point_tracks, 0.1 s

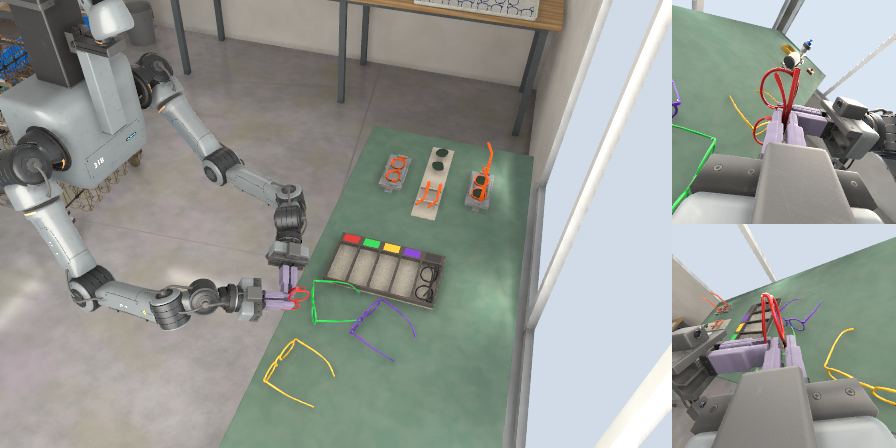R -119 193 1395, 92 11 37, 9 88 -47, 9. L -120 167 1407, 3 87 -50, -90 -19 -39, 9. Base. Camera 1262, 2 -72 -69
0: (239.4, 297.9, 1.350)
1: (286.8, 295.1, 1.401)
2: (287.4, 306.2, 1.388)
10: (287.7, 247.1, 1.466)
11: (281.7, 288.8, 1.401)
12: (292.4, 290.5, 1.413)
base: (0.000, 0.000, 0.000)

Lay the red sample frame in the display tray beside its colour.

0: (235.9, 297.4, 1.347)
1: (283.4, 292.9, 1.401)
2: (284.1, 307.6, 1.382)
10: (287.9, 247.0, 1.466)
11: (282.3, 288.8, 1.402)
12: (292.0, 290.4, 1.412)
